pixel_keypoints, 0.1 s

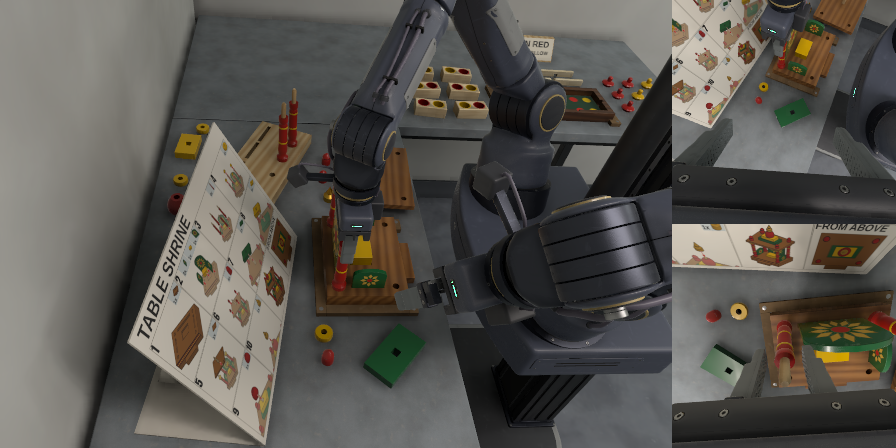R 16 36 858, -9 69 72, -6 -72 69, 38. L 131 72 592, -28 22 93, 92 -21 32, 110. Base. Camera 1587, 10 -69 -72

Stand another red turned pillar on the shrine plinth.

R519432475 L675571500659572500563613500 B500500500
